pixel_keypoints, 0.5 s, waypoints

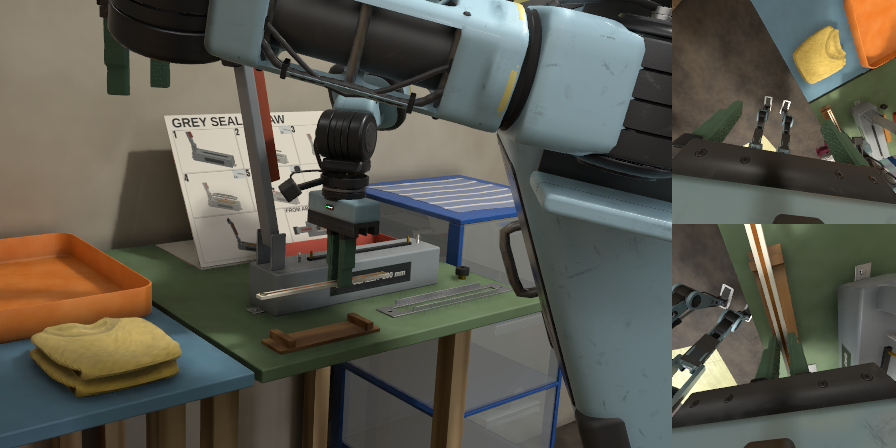R 6 78 1217, -5 98 22, -60 -20 77, 13. L -205 -151 872, -4 97 23, 13 -22 97, 110. Base. Camera 441, 4 -97 -23

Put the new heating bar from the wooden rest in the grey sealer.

R528417555529535556518528552 L305122500327278500282288500 B500500500
